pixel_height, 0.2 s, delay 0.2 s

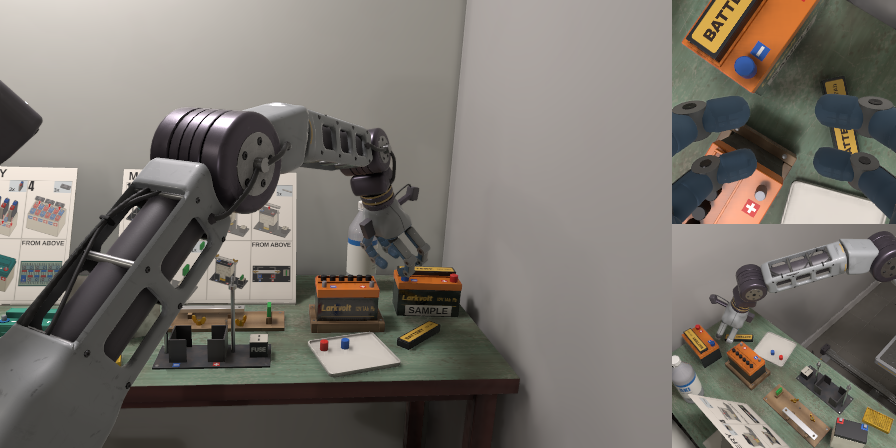R 137 332 968, 35 90 27, 61 0 -79, 36, tips 18 -26 131, 18 25 131, -18 26 131, -18 -25 131. Camera 454, 1 25 97, 100 -4 0

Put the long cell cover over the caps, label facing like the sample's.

R426300068499485501499t500501500i500500500m500499500r500500499
